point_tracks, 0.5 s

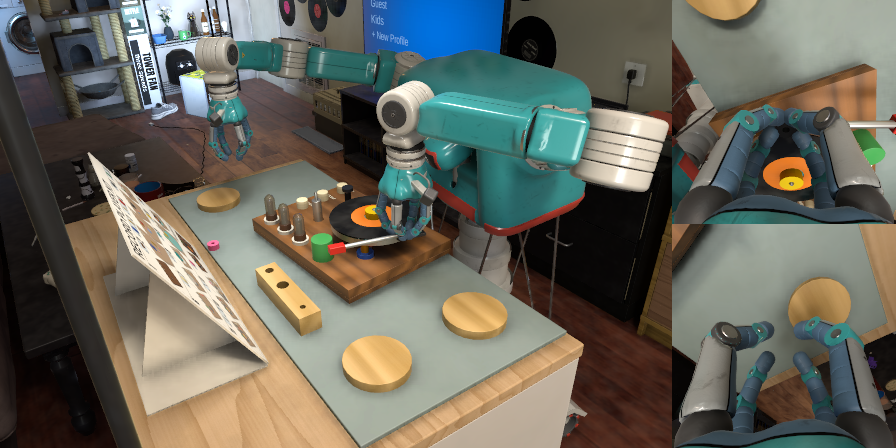R -228 -158 1216, 6 87 49, -67 -33 67, 30, tips 0 -21 123, 21 0 123, 0 22 123, -22 0 123. L 116 13 917, 5 87 49, -48 46 -75, 11, tips 0 8 122, 7 0 122, 0 -16 121, -20 0 123. Base. Camera 584, -6 -87 -49
0: (223.8, 98.8, 1.157)
1: (238.7, 154.5, 1.199)
2: (226.5, 149.1, 1.232)
3: (0.000, -0.021, 0.123)
4: (0.021, 0.000, 0.123)
5: (0.000, 0.022, 0.123)
6: (-0.022, 0.000, 0.123)
10: (404.8, 164.9, 0.858)
11: (400.5, 235.1, 0.906)
12: (407.5, 226.6, 0.929)
13: (0.000, 0.008, 0.122)
14: (0.007, 0.000, 0.122)
15: (0.000, -0.016, 0.121)
16: (-0.020, 0.000, 0.123)
base: (0.000, 0.000, 0.000)

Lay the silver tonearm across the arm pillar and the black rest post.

0: (223.8, 98.8, 1.157)
1: (238.6, 154.5, 1.199)
2: (226.5, 149.2, 1.233)
3: (0.000, -0.022, 0.123)
4: (0.022, 0.000, 0.124)
5: (0.000, 0.021, 0.124)
6: (-0.022, 0.000, 0.124)
10: (389.9, 155.9, 0.878)
11: (385.5, 222.9, 0.932)
12: (393.9, 218.9, 0.943)
13: (-0.001, -0.006, 0.114)
14: (-0.015, -0.002, 0.107)
15: (-0.002, 0.007, 0.108)
16: (0.006, -0.002, 0.108)
